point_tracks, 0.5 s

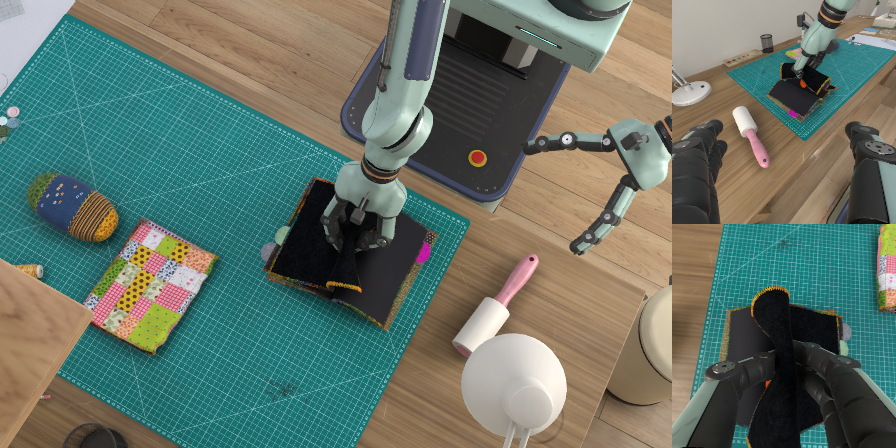R 27 27 1350, -22 62 75, -89 -44 11, 0, tips 0 -9 175, 15 9 177, -15 10 178. L 361 -47 1281, -79 46 40, -36 -88 29, 152, tips 0 92 176, 15 -90 178, -15 -90 178. Camera 1377, 4 -32 -95
0: (368.5, 193.2, 1.259)
1: (356.0, 241.4, 1.349)
2: (345.5, 236.2, 1.351)
3: (0.000, -0.009, 0.175)
4: (0.015, 0.009, 0.177)
5: (-0.015, 0.010, 0.178)
10: (627.3, 157.5, 1.233)
11: (534.4, 148.3, 1.306)
12: (581.8, 241.3, 1.256)
13: (0.000, 0.092, 0.176)
14: (0.015, -0.090, 0.178)
15: (-0.015, -0.090, 0.178)

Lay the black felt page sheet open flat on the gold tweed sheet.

0: (376.6, 201.0, 1.274)
1: (380.9, 256.9, 1.360)
2: (336.5, 234.7, 1.369)
3: (0.000, -0.049, 0.177)
4: (0.015, 0.051, 0.178)
5: (-0.015, 0.052, 0.179)
10: (627.3, 157.4, 1.233)
11: (534.3, 148.2, 1.306)
12: (581.7, 241.2, 1.256)
13: (0.000, 0.092, 0.177)
14: (0.015, -0.089, 0.179)
